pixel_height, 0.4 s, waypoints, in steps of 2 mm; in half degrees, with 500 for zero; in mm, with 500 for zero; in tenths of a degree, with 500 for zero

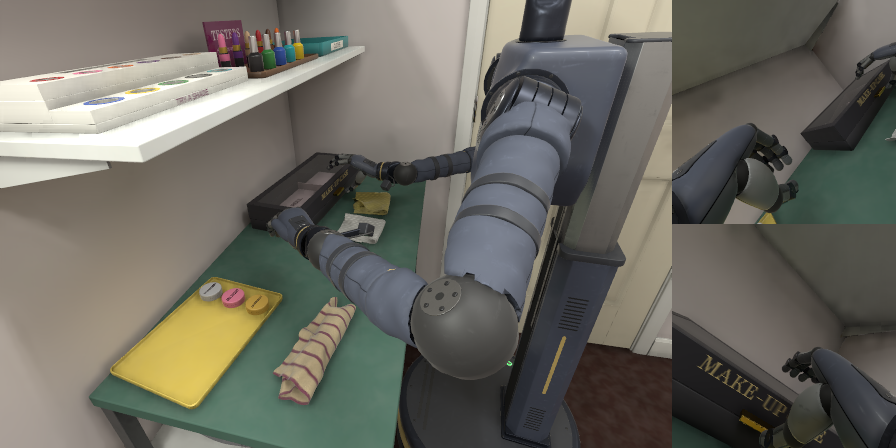R -15 468 1119, -73 60 32, -55 -80 24, 82, tips 15 -2 124, 21 95 126, 4 96 125, -13 96 122, -28 97 106. L -124 428 693, -33 77 55, 39 64 -66, 21, tips 15 -29 124, 21 -64 125, 4 -65 125, -13 -65 122, -28 -66 110. Base. Camera 1021, -3 50 87, 100 6 0

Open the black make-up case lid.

R339178276500500500500t500501500i500500500m500500500r500500500l500500500 L292236296500500500501t500500500i500500500m500499500r500501500l500500500 B500500500
